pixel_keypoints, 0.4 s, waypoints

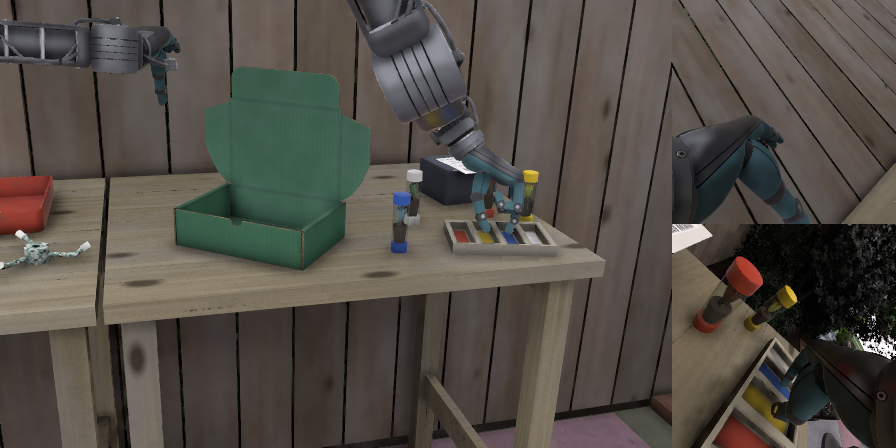R 282 3 1270, -3 100 1, 100 3 1, 14, tips 15 26 124, 15 67 125, 6 43 75, -10 40 66. L -313 -282 1360, 4 43 90, -8 90 -43, 96, tips 15 12 123, 21 -106 124, 4 -106 125, -13 -107 122. Base. Camera 458, 3 -94 -34

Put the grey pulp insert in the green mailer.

R662410500649512500670513500t500500500i500501500m500500500r500500500 L315209500i500500500m500500500 B500500500
